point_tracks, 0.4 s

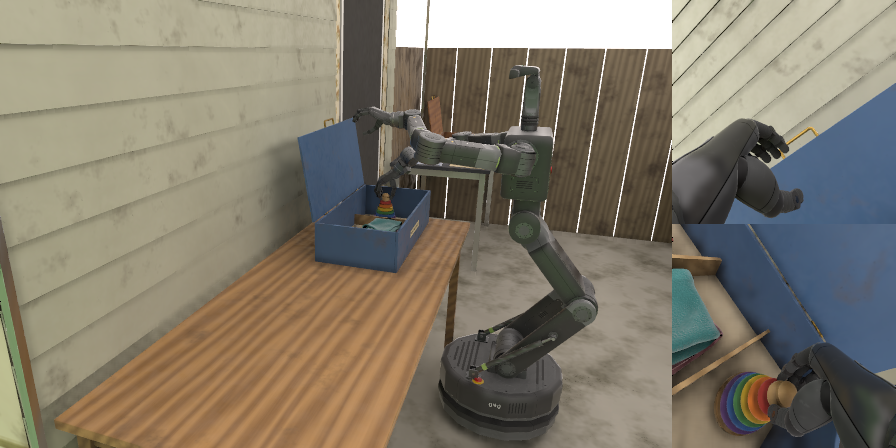R 237 -127 2485, 2 89 45, -100 0 4, 30, tips 15 25 124, 20 70 126, 4 70 125, -12 64 122, -27 66 109. L 106 -408 2188, -74 49 45, 57 82 4, 50, tips 15 -14 125, 21 -79 125, 4 -79 125, -13 -80 121, -27 -82 109. Base. Camera 1572, 1 -95 -31
0: (385.6, 172.4, 2.431)
1: (390.4, 196.1, 2.484)
2: (379.7, 196.1, 2.486)
3: (0.015, 0.025, 0.124)
4: (0.020, 0.070, 0.126)
5: (0.004, 0.070, 0.125)
6: (-0.012, 0.064, 0.122)
7: (-0.027, 0.066, 0.109)
10: (382.9, 108.1, 2.134)
11: (365.1, 132.1, 2.189)
12: (355.5, 118.2, 2.186)
13: (0.015, -0.014, 0.125)
14: (0.021, -0.079, 0.125)
15: (0.004, -0.079, 0.125)
16: (-0.013, -0.080, 0.121)
17: (-0.027, -0.082, 0.109)
base: (0.000, 0.000, 0.000)

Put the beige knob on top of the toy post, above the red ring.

0: (385.6, 172.7, 2.432)
1: (390.6, 196.3, 2.485)
2: (379.5, 196.4, 2.487)
3: (0.015, 0.023, 0.124)
4: (0.020, 0.071, 0.126)
5: (0.004, 0.072, 0.125)
6: (-0.012, 0.065, 0.122)
7: (-0.027, 0.067, 0.109)
13: (0.015, -0.015, 0.125)
